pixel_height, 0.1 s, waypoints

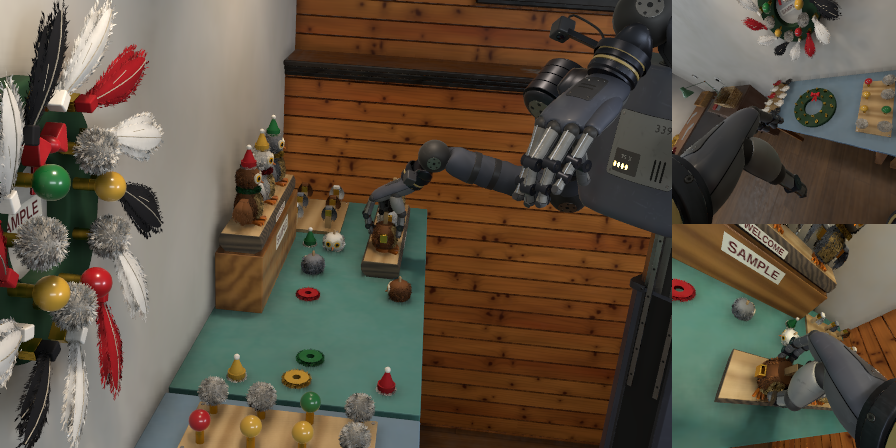R 148 694 1729, 1 100 0, -90 1 44, 48, tips 14 11 125, 24 75 126, 6 73 125, -10 43 56, -22 42 51. L 280 294 904, 0 100 0, 79 0 62, 96, tips 15 12 123, 21 -106 124, 4 -106 125, -13 -107 122, -28 -104 102. Base. Camera 775, 2 37 93, 100 -5 0

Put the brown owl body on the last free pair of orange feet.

R383229081499501500510t500495500i500507500m500508500r500499500l501499501 L554184482 B500500500
